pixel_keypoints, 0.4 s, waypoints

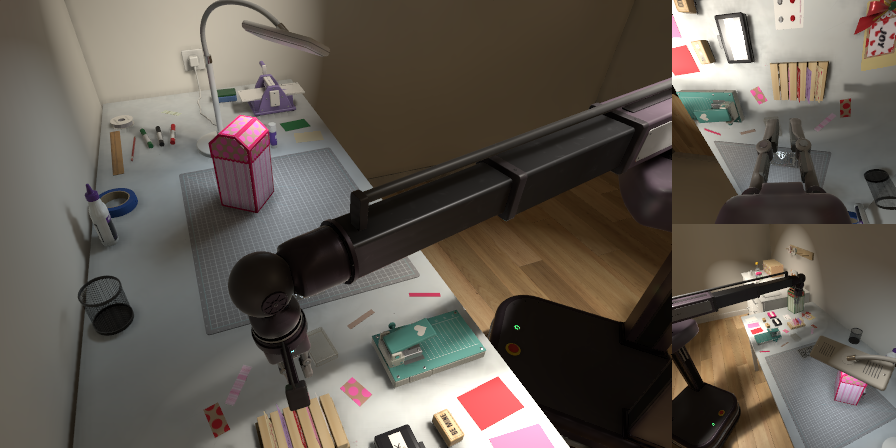R -53 210 633, 16 73 67, -93 34 -15, 11. Camera 777, 0 -77 -63

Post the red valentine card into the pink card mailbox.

R447720615474770601455783602
